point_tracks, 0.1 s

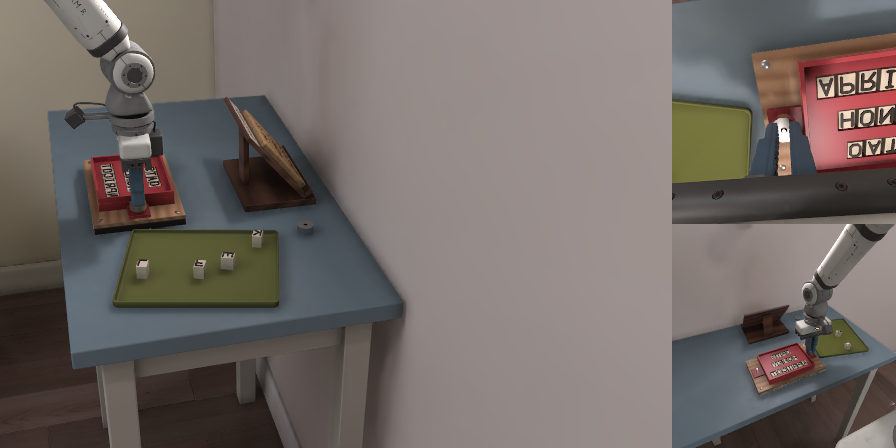R -329 -46 1434, -5 87 49, -27 -49 83, 10. Base. Camera 1596, 5 -87 -49
0: (131.5, 128.5, 1.374)
1: (137.4, 199.4, 1.421)
2: (135.9, 191.1, 1.446)
base: (0.000, 0.000, 0.000)

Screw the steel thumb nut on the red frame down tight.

0: (131.7, 130.4, 1.376)
1: (136.9, 201.2, 1.422)
2: (136.7, 192.8, 1.448)
